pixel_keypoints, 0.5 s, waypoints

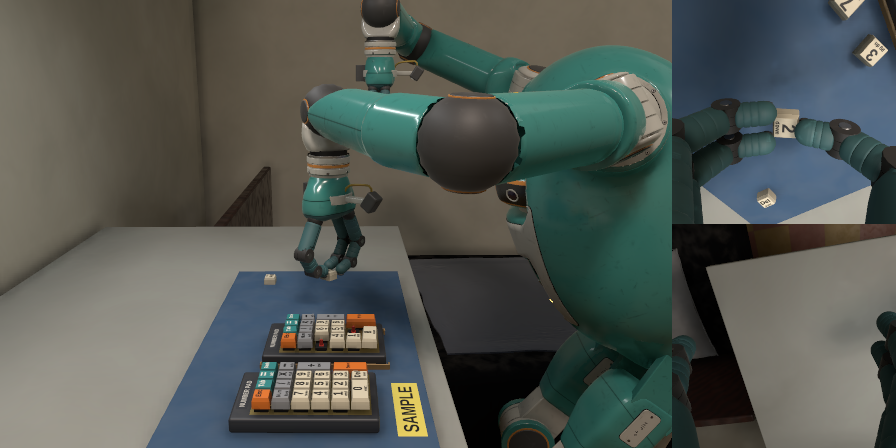R 85 -176 1196, 1 97 25, -12 25 -96, 126, tips 0 -75 146, 12 74 147, -12 74 147. L -10 74 883, 0 97 24, -62 19 -76, 11, tips 0 16 129, 12 -13 131, -12 -13 131. Camera 349, -1 -97 -25

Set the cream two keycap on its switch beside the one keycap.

R543271500544360500540371500 L512473336504616354520614330t500496498i500503499m500503499
